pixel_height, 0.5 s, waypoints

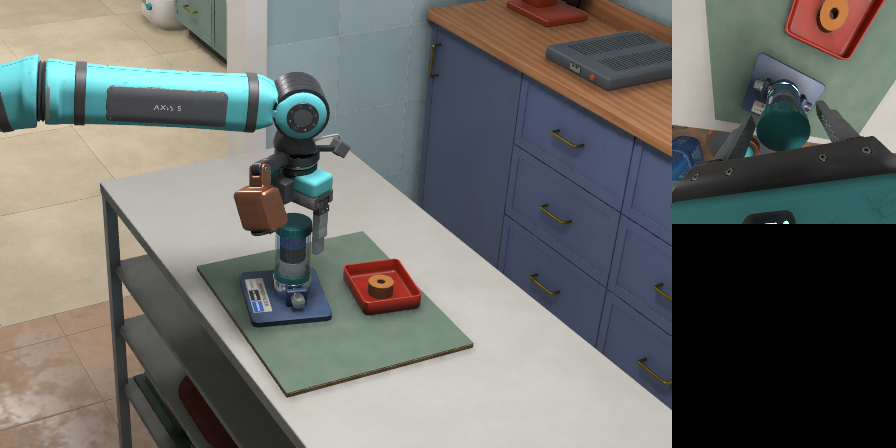R -30 895 1544, 0 100 0, 78 0 -62, 85. Camera 1024, 2 49 87, 100 -4 0

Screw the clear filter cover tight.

R294207179500501500500
